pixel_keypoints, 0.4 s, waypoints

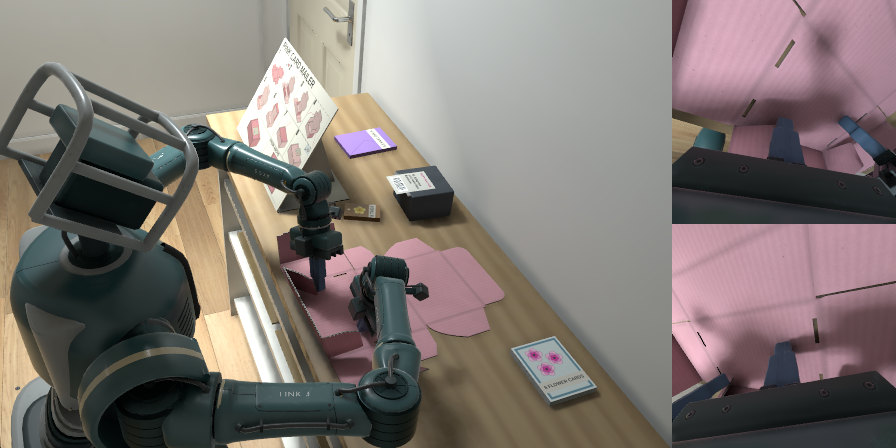R 55 202 1320, -17 55 82, 37 80 -46, 0. L -35 126 1380, 6 95 31, 72 17 -67, 0. Base. Camera 989, 4 -78 -62

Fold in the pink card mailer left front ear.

R546581452528612459535637454 L496486495504567499499563502 B500500500
